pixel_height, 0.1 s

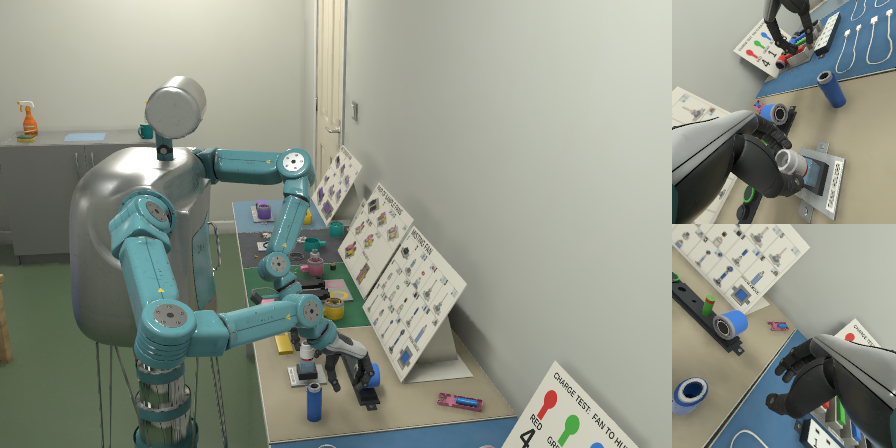R 39 787 1194, 0 100 0, 96 0 26, 28, tips 16 25 124, 24 68 125, 6 68 125. L -52 838 1424, 1 100 -1, -90 1 43, 40, tips 15 -19 124, 24 -74 125, 7 -75 125. Base. Camera 920, 1 34 94, 100 -2 0

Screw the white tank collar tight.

R346384133500500500501t500499500i500500500m500500500 L307348083501446500501t500500500i500500500m500500500 B500500500
